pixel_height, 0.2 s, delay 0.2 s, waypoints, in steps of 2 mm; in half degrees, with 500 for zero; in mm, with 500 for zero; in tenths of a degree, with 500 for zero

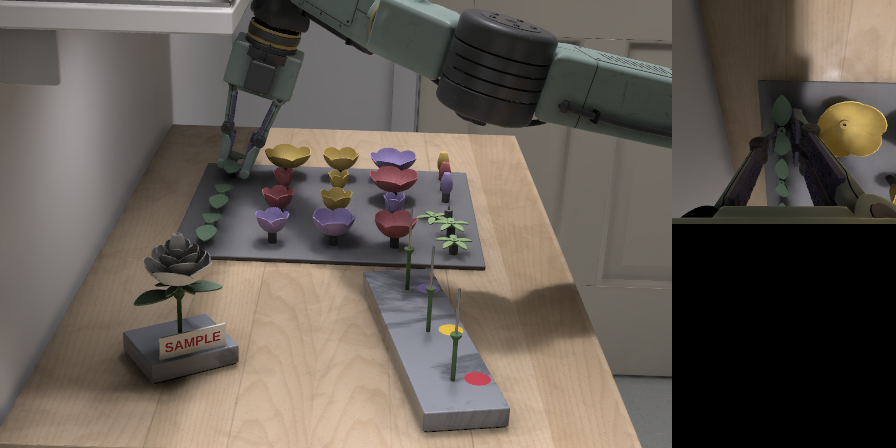R -111 444 1326, -28 96 0, 96 28 -4, 16. Base. Camera 1327, 1 37 93, 100 -3 0

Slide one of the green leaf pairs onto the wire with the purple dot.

R245135455502500528499 B500500500
